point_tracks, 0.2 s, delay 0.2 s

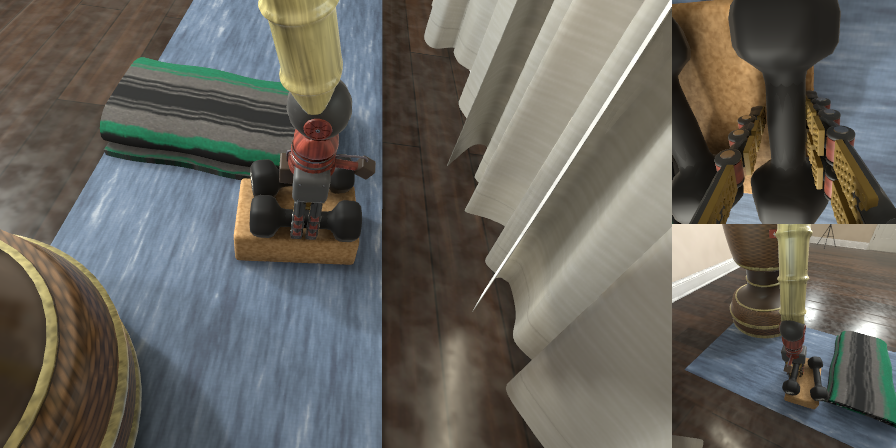R -56 -8 808, -13 50 85, 1 86 -51, 35. Camera 734, 13 -63 -77
0: (308.8, 178.8, 0.705)
1: (303.9, 205.3, 0.822)
2: (303.2, 232.0, 0.794)

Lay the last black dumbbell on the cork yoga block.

0: (309.9, 163.1, 0.678)
1: (304.7, 190.1, 0.797)
2: (303.8, 223.1, 0.763)
